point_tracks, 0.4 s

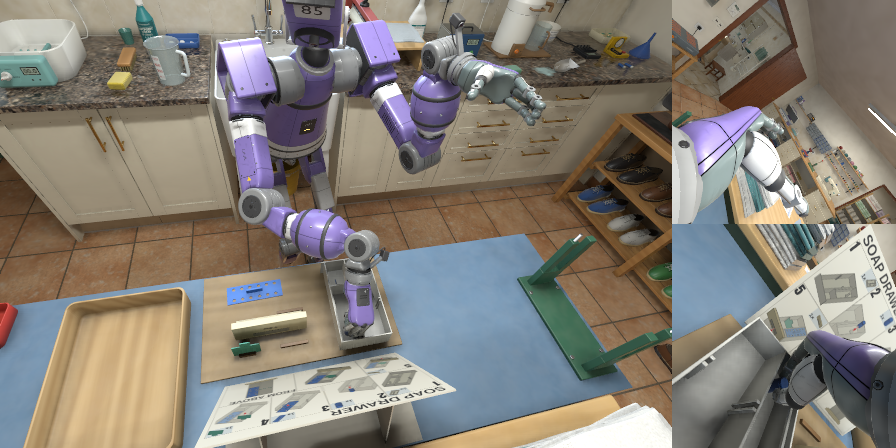R 35 259 845, -35 68 65, 29 74 -61, 8, tips 15 30 124, 16 62 126, 7 45 63, -10 43 55. L 299 -217 594, -19 73 -65, -98 -21 5, 96, tips 15 12 123, 21 -106 124, 4 -106 125, -13 -107 122. Base. Camera 863, 7 -63 -77
0: (368.9, 300.7, 0.767)
1: (347.2, 320.7, 0.853)
2: (350.7, 331.0, 0.836)
3: (0.015, 0.030, 0.124)
4: (0.016, 0.062, 0.126)
5: (0.007, 0.045, 0.063)
6: (-0.010, 0.043, 0.055)
10: (495.7, 71.0, 0.673)
11: (471.2, 94.2, 0.597)
12: (536.9, 106.7, 0.591)
13: (0.015, 0.012, 0.123)
14: (0.021, -0.106, 0.124)
15: (0.004, -0.106, 0.125)
16: (-0.013, -0.107, 0.122)
base: (0.000, 0.000, 0.000)

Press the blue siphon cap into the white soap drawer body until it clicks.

0: (358.3, 283.6, 0.728)
1: (342.0, 303.9, 0.825)
2: (344.0, 322.1, 0.790)
3: (0.015, 0.014, 0.124)
4: (0.015, 0.080, 0.126)
5: (0.007, 0.043, 0.069)
6: (-0.010, 0.040, 0.063)
10: (495.6, 70.8, 0.673)
11: (471.1, 94.0, 0.597)
12: (536.8, 106.5, 0.591)
